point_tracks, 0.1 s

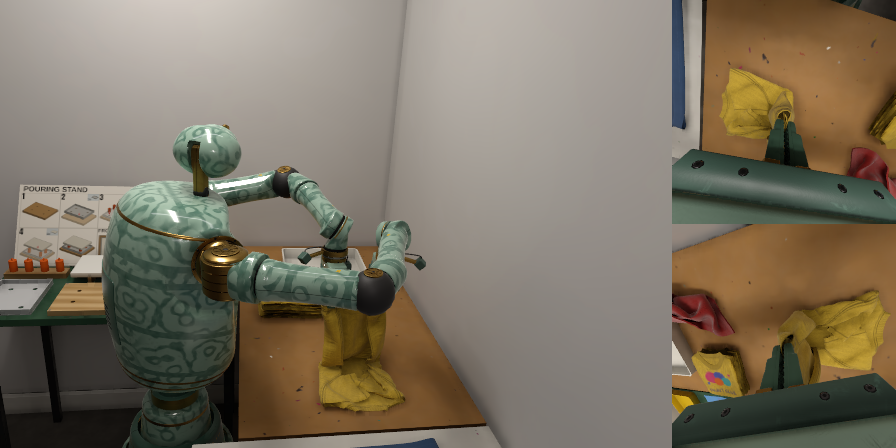R 119 203 1444, -12 83 55, 22 56 -80, 3. L -14 208 1411, -7 96 26, -21 -27 94, 4. Base. Camera 878, 7 -94 -34
0: (386.5, 263.1, 1.378)
1: (377.7, 294.9, 1.454)
2: (380.2, 300.7, 1.435)
10: (332.9, 258.8, 1.379)
11: (328.9, 299.8, 1.422)
12: (330.7, 303.5, 1.400)
base: (0.000, 0.000, 0.000)

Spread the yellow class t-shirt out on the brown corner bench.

0: (386.2, 262.8, 1.381)
1: (377.6, 295.1, 1.454)
2: (379.7, 300.1, 1.438)
10: (332.7, 258.5, 1.381)
11: (328.8, 299.8, 1.422)
12: (330.4, 302.9, 1.403)
